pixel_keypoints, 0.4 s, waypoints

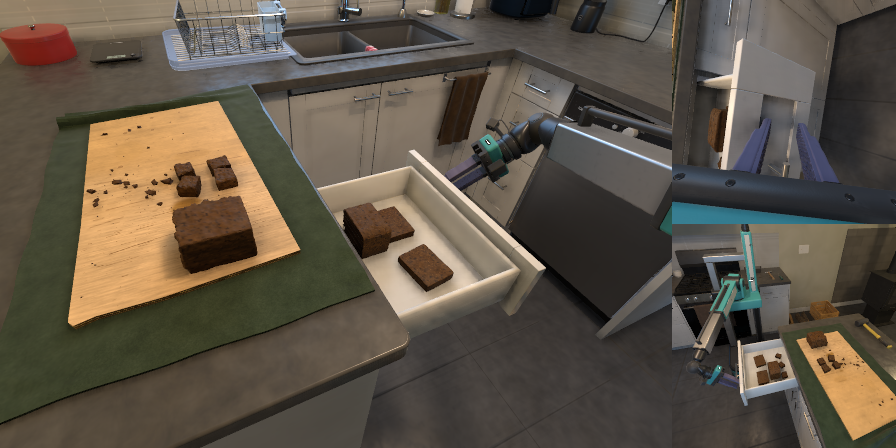R 277 -90 912, -79 51 34, 57 40 72, 39. Camera 601, 2 -73 -68

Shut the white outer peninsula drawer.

R642412500597444505603457497
